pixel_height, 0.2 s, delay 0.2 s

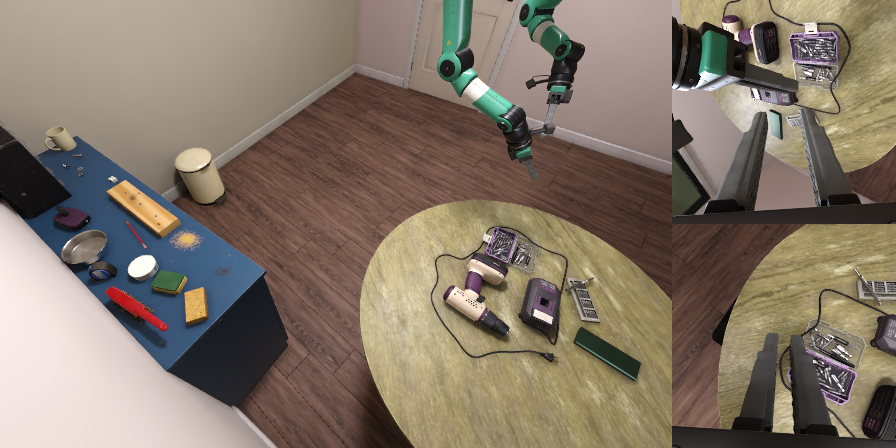R 656 730 788, 60 79 -13, -21 0 -98, 11. L 675 626 868, -17 77 -61, 49 60 63, 30. Base. Camera 1017, -1 78 62, 100 2 0

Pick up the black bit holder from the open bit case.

R532173288500500500500 L544132391500500500500 B584407649
